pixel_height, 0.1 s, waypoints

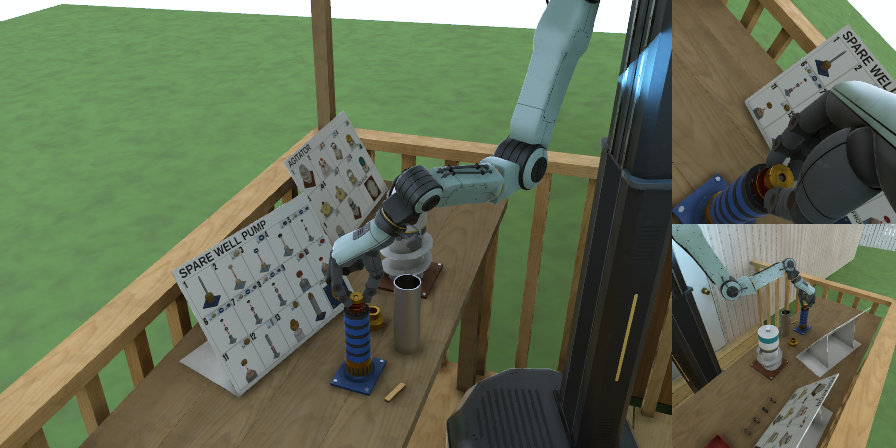R 6 784 1069, 0 100 -1, -100 0 7, 17, tips 17 36 148, 32 72 150, 7 72 149, -13 52 67. Base. Camera 994, -2 50 87, 100 4 0

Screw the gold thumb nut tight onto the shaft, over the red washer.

R355295211501527500486t507534487i496482493m500486493r500500500 B500500501
